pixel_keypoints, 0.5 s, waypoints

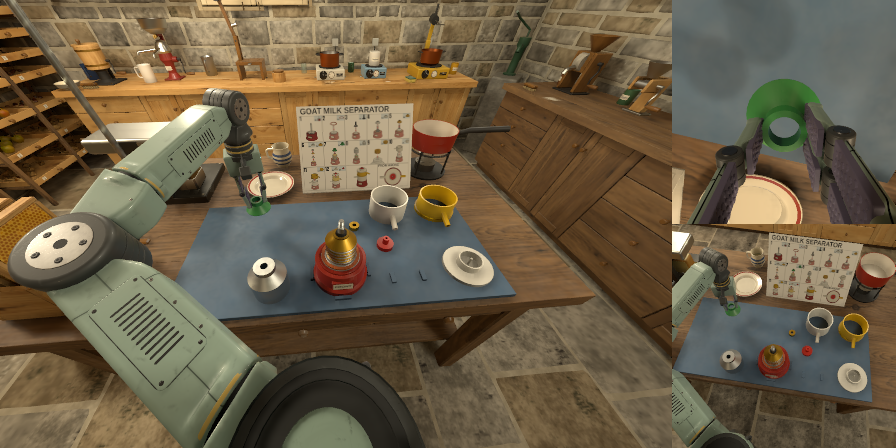R -235 -78 655, -1 70 71, -94 24 -25, 33. Base. Head -5 45. Camera 528, 0 -71 -71

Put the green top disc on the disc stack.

R440359211453436247445439258
